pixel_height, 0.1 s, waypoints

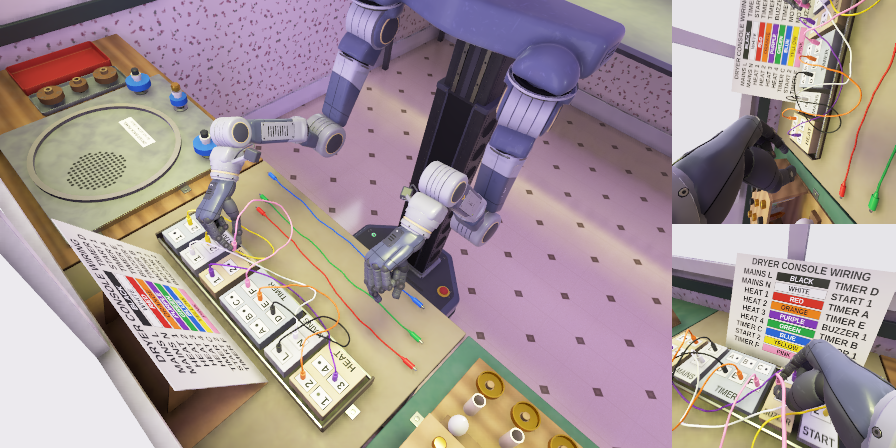R -174 787 568, 37 84 -39, -68 -4 -73, 0, tips 15 36 124, 16 57 125, 7 45 63, -11 43 56, -22 42 51. L 148 744 428, 14 83 -53, 96 2 27, 10, tips 15 -29 124, 15 -65 125, 7 -43 74, -10 -40 66, -21 -39 59. Base. Camera 920, 5 78 63, 100 -7 0

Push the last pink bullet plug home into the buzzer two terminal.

R225243127495533493500t502515495i503486494m500500500r500500500l501499500 L407326127482473494500i500500500m500500500r500500499l500500500 B500500500
